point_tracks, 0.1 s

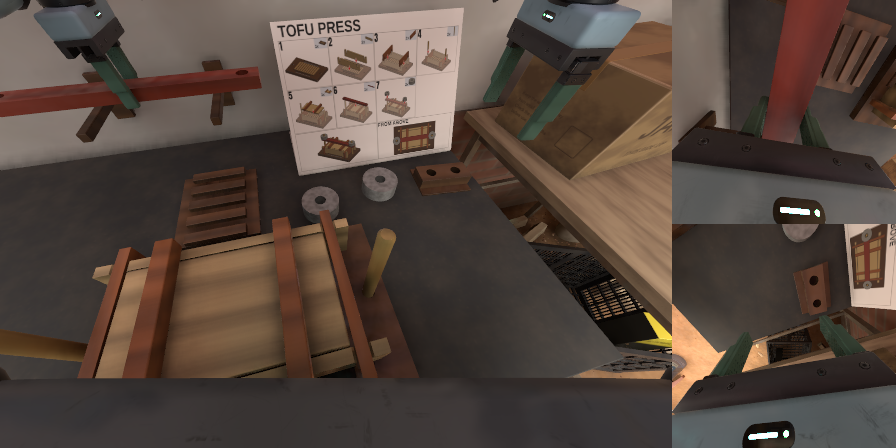R 258 -168 342, 0 58 81, -9 -81 58, 95. L -364 -234 415, 1 58 81, 25 79 -57, 42. Base. Head 0 55. Camera 407, 0 -57 -82
0: (578.7, -1.9, 0.245)
1: (531.6, 131.7, 0.309)
2: (490.6, 91.0, 0.376)
10: (69.5, 1.9, 0.318)
11: (127.9, 101.1, 0.398)
12: (136.6, 85.0, 0.433)
base: (0.000, 0.000, 0.000)
head: (-0.001, 0.959)

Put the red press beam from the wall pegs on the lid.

0: (579.1, -2.1, 0.245)
1: (531.8, 131.7, 0.309)
2: (490.9, 90.9, 0.375)
10: (56.6, -5.3, 0.297)
11: (121.7, 99.4, 0.380)
12: (130.0, 85.4, 0.409)
